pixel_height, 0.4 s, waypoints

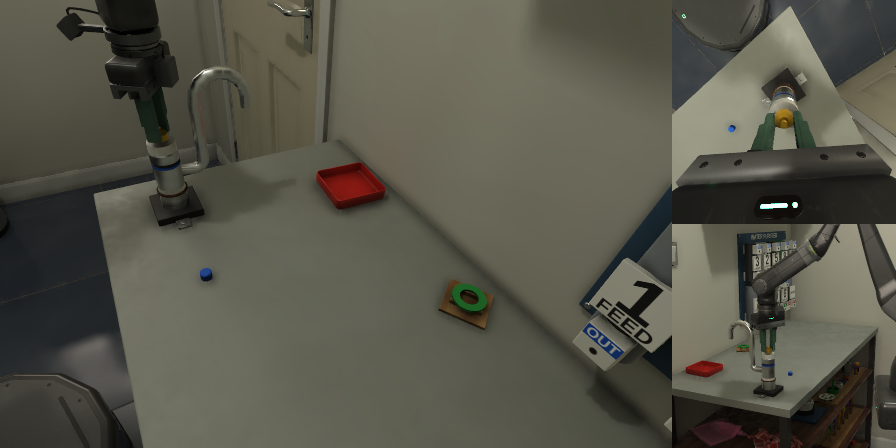R -262 319 569, 0 100 0, 2 0 100, 25. Base. Camera 481, 5 66 75, 100 -7 0

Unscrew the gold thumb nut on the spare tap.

R156128162500573500515
